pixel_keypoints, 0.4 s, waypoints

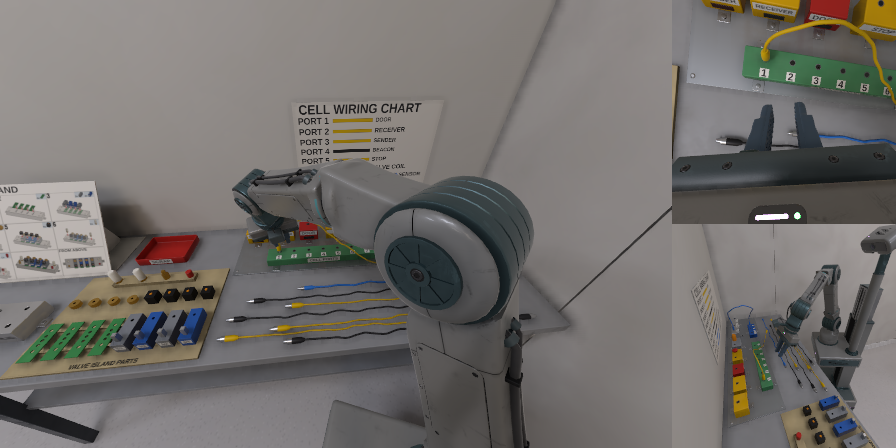R -152 45 625, -1 47 88, 94 -29 16, 23. Base. Head 14 37. Camera 579, 0 -79 -61

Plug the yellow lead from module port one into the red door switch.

R485481566488532519499520531 B500500500 E500500
